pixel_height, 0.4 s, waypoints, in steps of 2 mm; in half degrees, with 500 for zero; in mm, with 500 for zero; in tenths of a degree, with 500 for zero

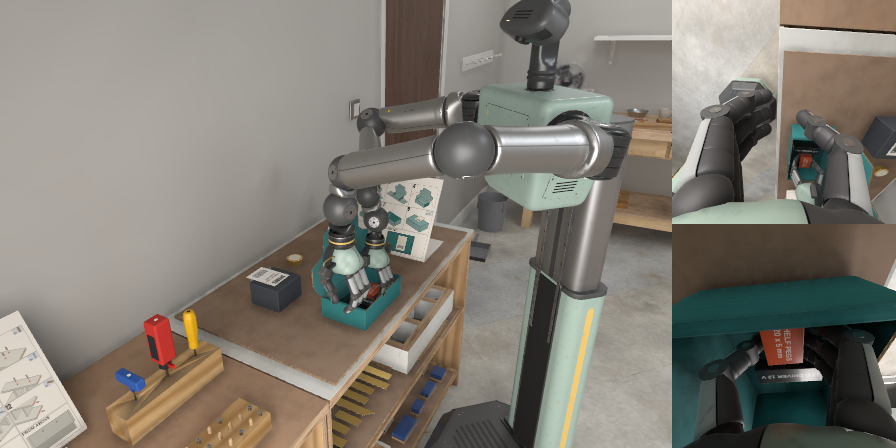R 89 801 1300, -6 99 -11, 84 -1 -55, 40, tips 0 -30 145, 23 27 147, 0 27 147, -23 27 147. L -1 620 966, 1 100 -1, -83 1 55, 28, tips 0 24 145, 23 -22 147, 0 -22 147, -23 -22 147. Base. Camera 1654, -1 40 92, 100 3 0

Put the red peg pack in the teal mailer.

R371289427500500500504t500498499i500503500m500502500r500502500 Lt500500500i500500500m500500500r500499500 B500500500
